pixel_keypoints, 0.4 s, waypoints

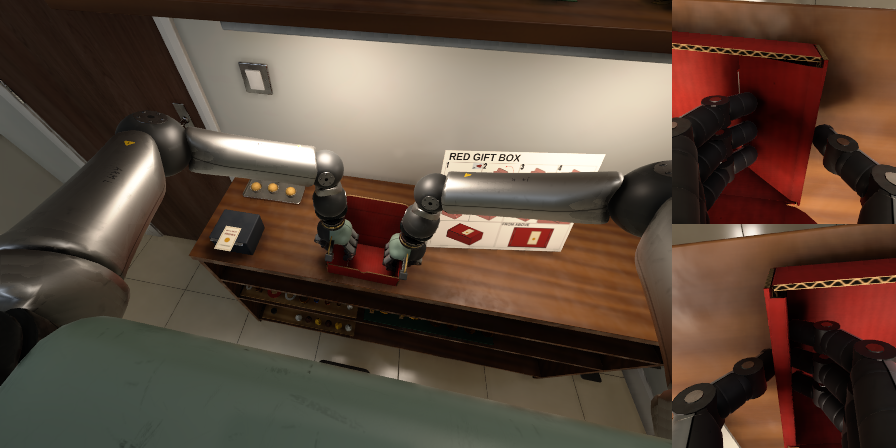R 186 114 742, 1 52 85, -98 -17 12, 3, tips 0 -11 142, 23 11 145, 0 10 145, -23 10 145. L 4 72 750, 8 54 84, -97 -14 18, 41, tips 0 30 145, 23 -28 147, 0 -28 146, -23 -28 146. Base. Head 11 55. Camera 707, 0 -57 -82

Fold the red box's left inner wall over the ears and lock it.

R570531510563558509559557507t500524487i500491497m500487495r500486495 L495504510493533506505537511t500489499i500501500m500506500r500508500 B500500500 E499499
